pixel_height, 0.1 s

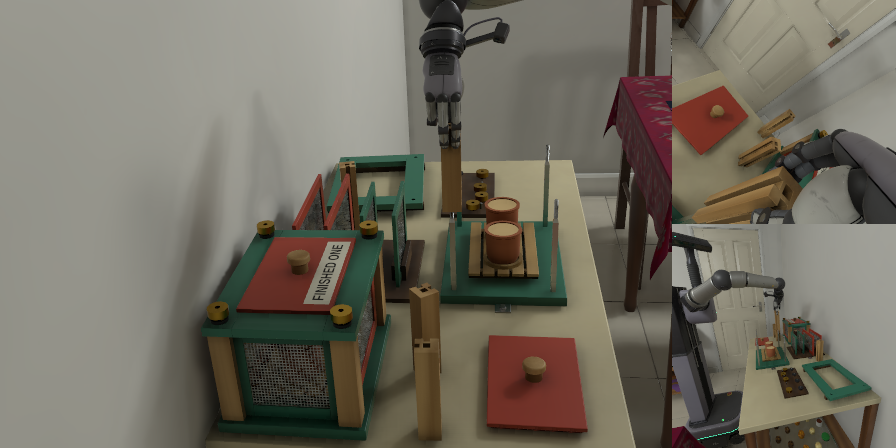R 129 391 1050, -1 100 0, -18 0 -98, 22, tips 12 21 104, 20 55 105, 5 55 105, -8 36 47. Base. Camera 661, -4 44 90, 100 9 0

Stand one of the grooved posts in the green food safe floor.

R450148251500500500485t501512497i499493498m500494498r500500500 B500500500
